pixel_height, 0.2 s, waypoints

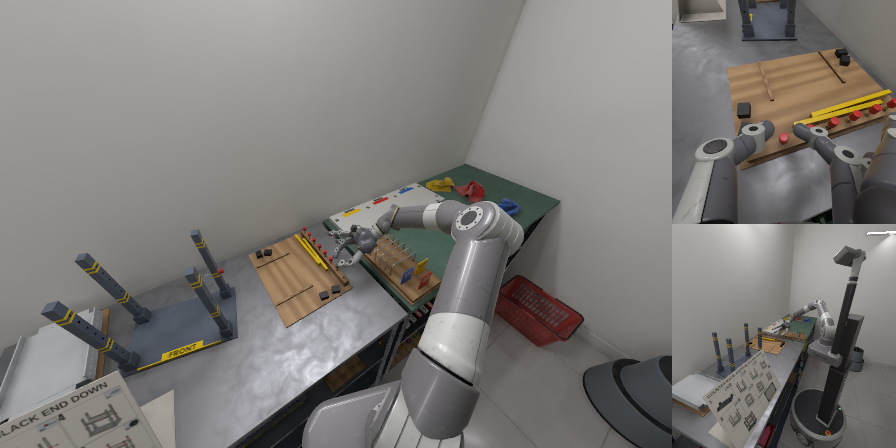R 13 698 626, -77 61 -19, -24 0 97, 24, tips 0 -25 176, 30 125 157, 0 23 178, -30 122 160. Base. Camera 806, 0 64 77, 100 0 0

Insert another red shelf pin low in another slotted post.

R338260093500499500501t500500499i500500500m500500500r500504496 B500500500
